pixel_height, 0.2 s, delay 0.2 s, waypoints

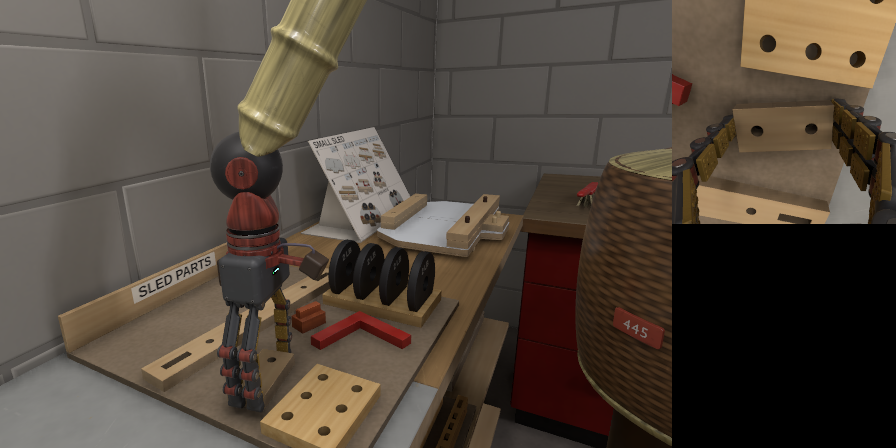R -105 359 500, 0 100 0, -31 0 -95, 99. Base. Camera 390, -1 29 96, 100 3 0

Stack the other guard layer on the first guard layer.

R265367037500501501491
